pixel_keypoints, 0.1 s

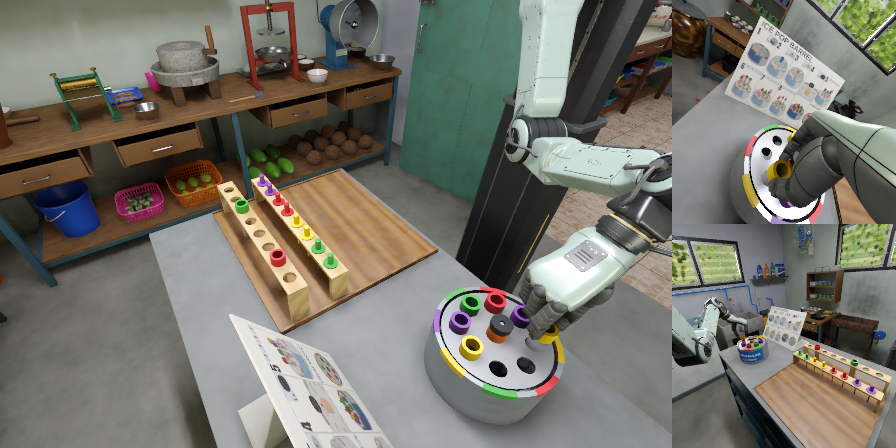R 336 164 538, 3 76 65, -95 22 -22, 16, tips 20 30 149, 21 76 150, 9 54 76, -14 52 68. Camera 648, 0 -76 -65

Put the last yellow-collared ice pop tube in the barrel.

R736588520710657514699662520t501511498i501489497m500499501r500500500
